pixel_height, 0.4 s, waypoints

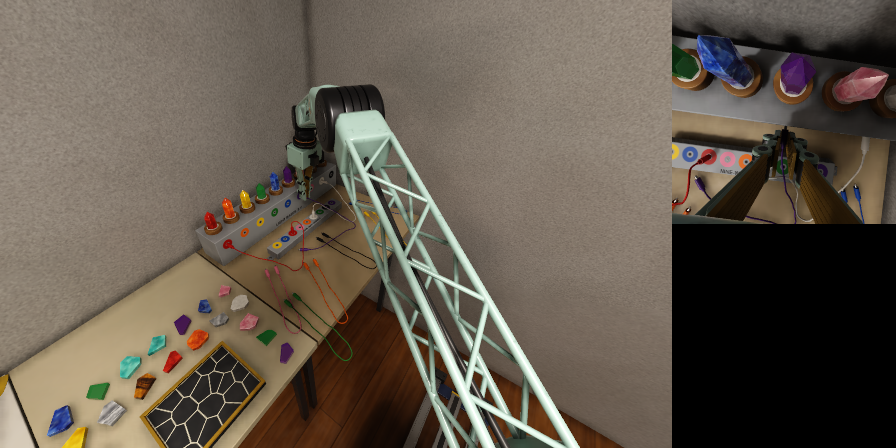R -137 669 1007, -8 100 6, 59 0 81, 11. Base. Head -2 40. Camera 774, 0 64 77, 100 0 0

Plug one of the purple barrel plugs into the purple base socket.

R302192105500500500489 B500500500
